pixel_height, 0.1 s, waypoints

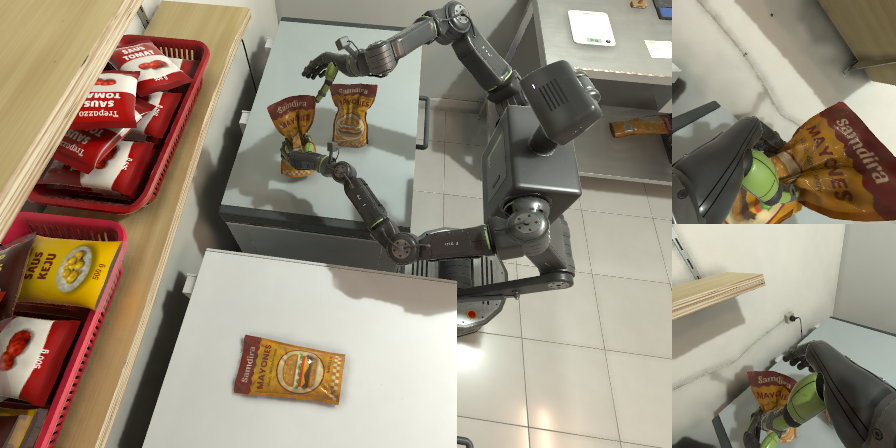R -72 786 845, -66 71 -24, -34 1 94, 88, tips 15 -4 124, 21 98 126, 4 99 125, -12 99 122, -28 97 106. L -150 993 829, -35 10 93, 93 -4 36, 38, tips 9 -6 124, 20 -57 126, 4 -62 126, -12 -77 122, -27 -90 109. Camera 1177, -1 89 46, 100 1 0

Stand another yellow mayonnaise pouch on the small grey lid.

R312084392501501499501t500500500i500500500m500500500r500500500 L292139175501500500471t507477499i500511497m500507498r500501500l500500500
